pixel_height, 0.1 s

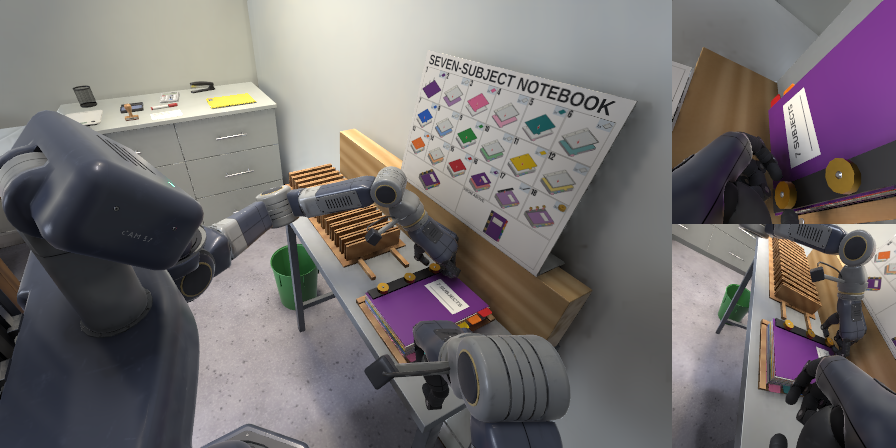R 127 479 263, 0 100 0, -1 0 100, 19, tips 17 24 106, 17 70 108, 6 44 74, -10 41 66, -21 39 60. L 228 550 563, 24 94 25, -72 0 69, 18, tips 18 -24 106, 17 -71 108, 7 -44 72, -10 -40 62, -22 -39 57. Base. Camera 594, 0 60 80, 100 1 0

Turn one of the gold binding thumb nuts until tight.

R423376115500500500499t500500500i500500500m500500500l500500500 L435268044500500500499t500500500i500502500m500500501r500500503l500500502 B500500500
